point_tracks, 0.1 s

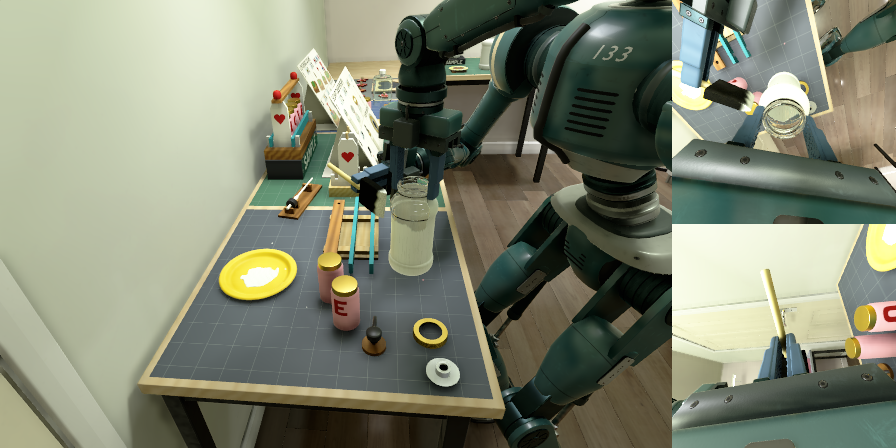R 43 -77 720, -82 33 -47, -4 79 61, 9. L 125 -61 611, 4 85 52, 76 31 -57, 54. Base. Camera 1316, -5 -84 -54
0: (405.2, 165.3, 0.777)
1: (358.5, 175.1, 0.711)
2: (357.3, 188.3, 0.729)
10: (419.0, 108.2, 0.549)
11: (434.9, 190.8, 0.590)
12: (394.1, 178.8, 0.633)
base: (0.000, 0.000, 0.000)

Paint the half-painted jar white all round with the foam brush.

0: (407.4, 165.9, 0.776)
1: (360.6, 177.3, 0.713)
2: (359.8, 186.5, 0.725)
10: (418.7, 108.2, 0.549)
11: (431.9, 189.8, 0.593)
12: (396.6, 179.6, 0.630)
